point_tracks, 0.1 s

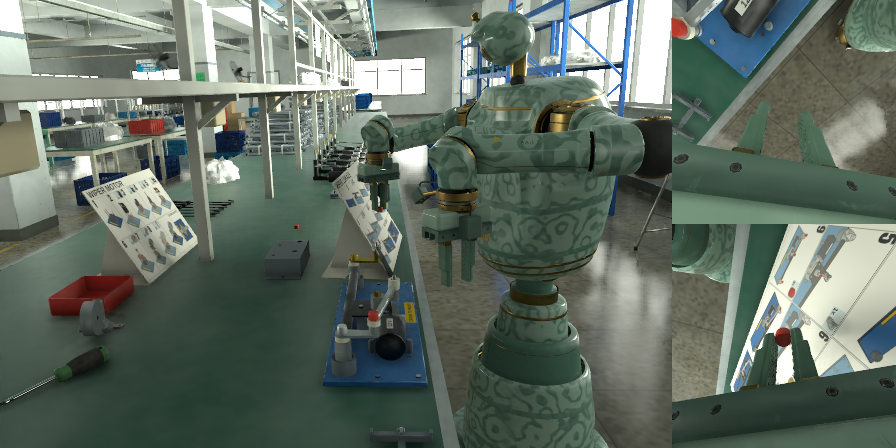R 122 -52 1505, 4 97 25, -90 15 -42, 17. L 208 90 910, 5 97 24, 90 -15 41, 33. Base. Camera 500, -4 -97 -25
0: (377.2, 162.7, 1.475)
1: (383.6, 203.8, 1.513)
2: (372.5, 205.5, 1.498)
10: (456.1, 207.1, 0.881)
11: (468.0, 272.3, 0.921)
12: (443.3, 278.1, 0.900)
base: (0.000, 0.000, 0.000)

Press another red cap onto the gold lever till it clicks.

0: (375.7, 167.8, 1.412)
1: (379.7, 211.2, 1.446)
2: (373.3, 212.1, 1.437)
10: (456.2, 207.1, 0.881)
11: (468.0, 272.3, 0.921)
12: (443.3, 278.1, 0.900)
